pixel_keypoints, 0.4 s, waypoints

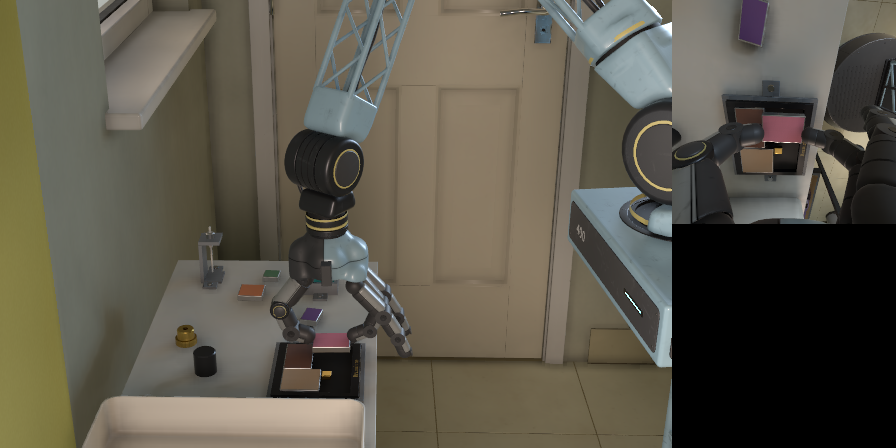R -5 169 1497, 4 91 41, 100 -2 -6, 46, tips 0 -37 159, 30 106 170, 0 32 160, -30 106 170. Camera 796, -1 -91 -40

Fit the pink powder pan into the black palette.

R493566501479675501513674501t500502500i500500500m500497498
